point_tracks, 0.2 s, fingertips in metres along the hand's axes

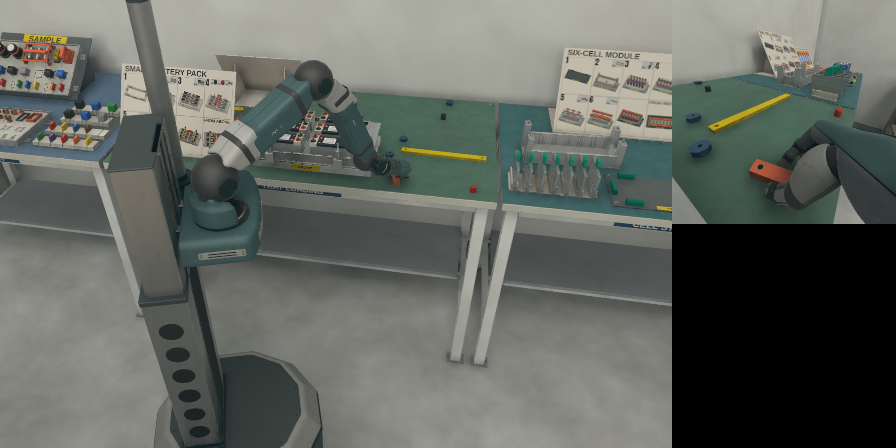R 197 -161 1941, -2 25 97, 100 -4 3, 12, tips 16 27 125, 15 65 126, 6 44 75. Base. Camera 1947, -1 -78 -63
0: (399.0, 161.5, 1.824)
1: (389.6, 174.4, 1.940)
2: (399.4, 174.0, 1.941)
3 thumb: (0.016, 0.027, 0.125)
4 index: (0.015, 0.065, 0.126)
5 middle: (0.006, 0.044, 0.075)
base: (0.000, 0.000, 0.000)

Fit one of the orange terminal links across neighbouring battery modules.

0: (398.9, 162.0, 1.825)
1: (391.4, 174.8, 1.941)
2: (397.4, 174.5, 1.941)
3 thumb: (0.015, 0.031, 0.125)
4 index: (0.015, 0.060, 0.126)
5 middle: (0.006, 0.044, 0.074)
